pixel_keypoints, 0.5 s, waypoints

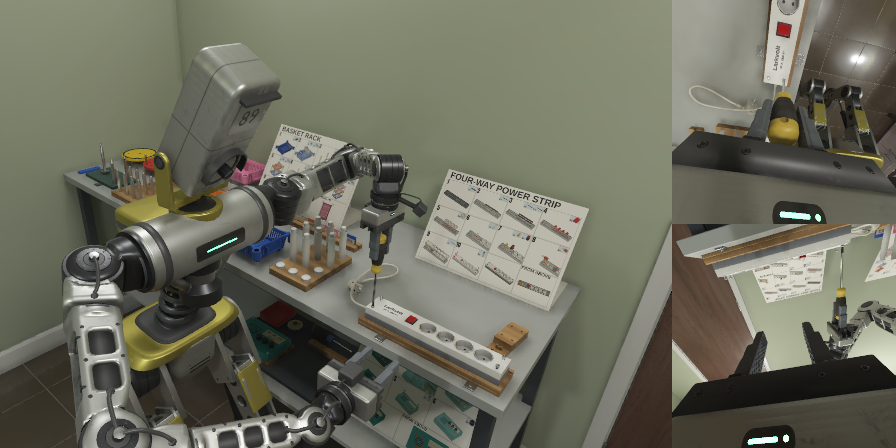R 84 259 937, 62 -33 71, -78 -30 54, 50. L 103 65 1171, -6 89 45, -65 31 -70, 33. Base. Camera 793, 5 -89 -45

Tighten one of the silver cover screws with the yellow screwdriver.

R504756500558714500528689500 L546472501533541512550538489 B500500500
